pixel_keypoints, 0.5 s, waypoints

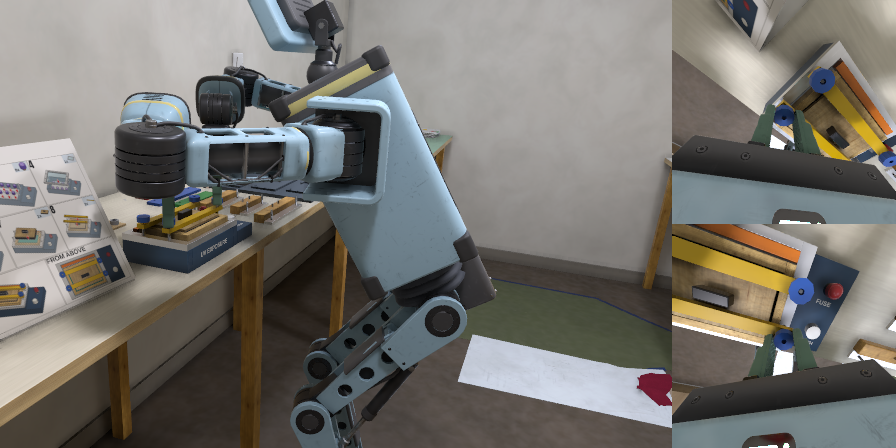R -281 -61 1297, -6 95 30, -20 -30 93, 25. L -343 -10 1122, -7 95 30, -21 -31 93, 26. Base. Camera 1250, 6 -95 -29

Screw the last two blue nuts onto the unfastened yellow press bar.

R381387501373463510388461493 L332407500342491490325494509 B500500500
